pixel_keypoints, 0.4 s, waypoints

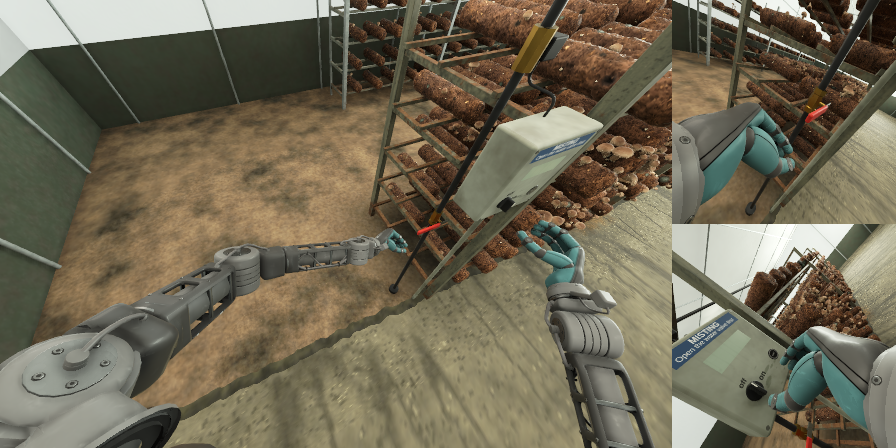R 470 17 534, -40 -72 56, 91 -33 23, 50, tips 15 14 124, 21 79 125, 4 79 125, -12 80 122. L 252 86 841, 81 45 38, -17 79 -58, 8, tips 15 -33 124, 21 -54 126, 4 -57 125, -12 -57 122. Base. Camera 1487, 0 -59 -81

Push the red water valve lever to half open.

R742571511681516504704500507t500500500i500500500m500500500r500500500 L542512505567534507567529499t500492500i500504500m500507500r500506500 B500500500
